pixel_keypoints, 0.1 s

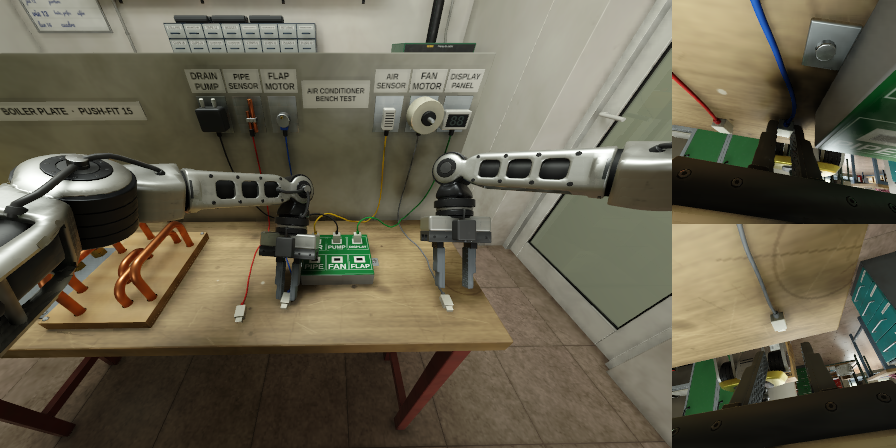R 222 107 421, -2 100 -3, 100 2 -2, 41. L -99 139 453, -7 100 -3, 99 7 -8, 17. Base. Head -2 38. Camera 1286, 0 -79 -62

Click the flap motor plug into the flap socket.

L456505474456595484447594481 B500500500
